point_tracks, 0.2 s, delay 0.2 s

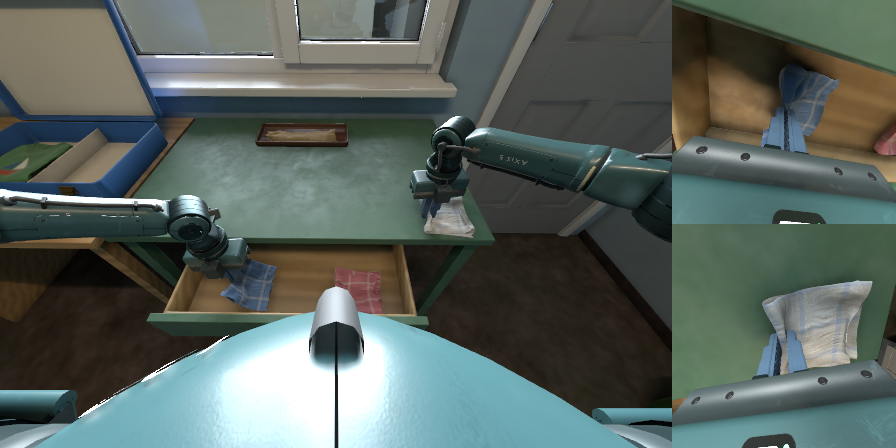R 236 -29 609, 8 64 77, 100 -7 -4, 11. L -234 125 560, 7 65 76, 100 -6 -4, 3. Base. Head 0 50. Camera 1210, 0 -65 -76
0: (439.9, 174.0, 0.517)
1: (421.5, 211.9, 0.610)
2: (433.7, 211.1, 0.608)
10: (212.0, 247.3, 0.469)
11: (240.1, 276.1, 0.560)
12: (230.6, 276.6, 0.561)
base: (0.000, 0.000, 0.000)
head: (0.001, 0.869)

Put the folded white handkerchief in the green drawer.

0: (439.9, 174.8, 0.519)
1: (422.4, 212.6, 0.611)
2: (433.2, 211.8, 0.609)
10: (200.3, 256.7, 0.495)
11: (231.8, 282.6, 0.585)
12: (222.8, 283.3, 0.587)
